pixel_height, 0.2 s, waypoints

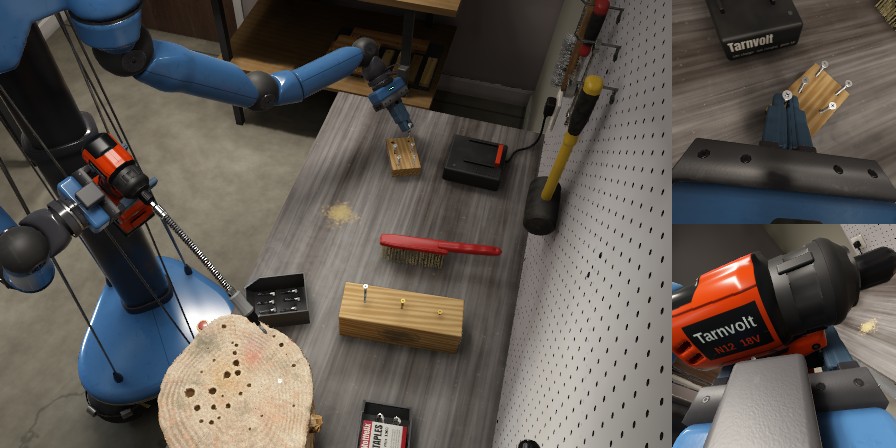R -363 762 691, 65 -1 76, 64 55 -54, 65. L 171 1134 1170, 50 67 -55, -73 0 -68, 4. Base. Camera 1214, -1 80 60, 100 2 0

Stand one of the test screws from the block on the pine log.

R134166454499500500498 L405124081500500500496 B500500500
